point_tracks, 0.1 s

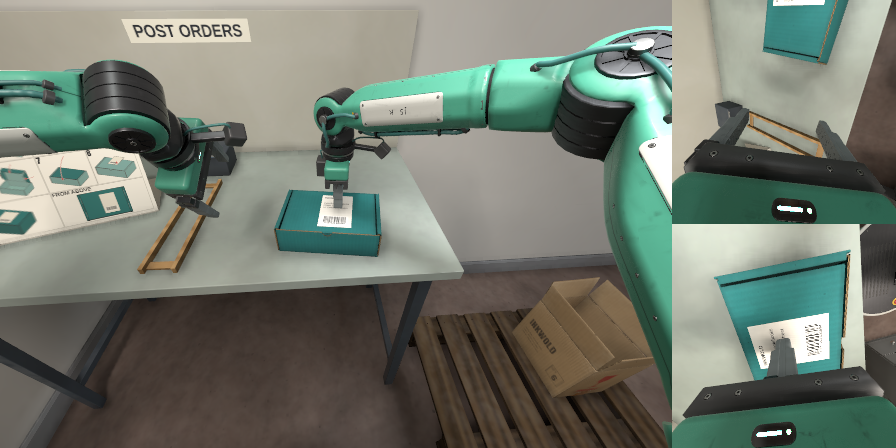R 5 -52 634, 0 75 66, -7 66 -75, 0. L -220 -73 491, 2 24 97, -6 97 -24, 100. Base. Head 1 41. Camera 466, 0 -75 -66
0: (337.2, 154.6, 0.555)
1: (337.4, 198.6, 0.642)
2: (336.8, 203.7, 0.627)
10: (176.5, 150.0, 0.375)
11: (209.6, 214.5, 0.477)
12: (220.6, 153.6, 0.506)
base: (0.000, 0.000, 0.000)
head: (0.019, 0.717)

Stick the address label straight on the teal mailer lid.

0: (337.1, 159.6, 0.539)
1: (337.3, 204.0, 0.625)
2: (336.7, 209.4, 0.611)
10: (153.7, 132.6, 0.378)
11: (191.1, 204.5, 0.472)
12: (206.1, 146.3, 0.510)
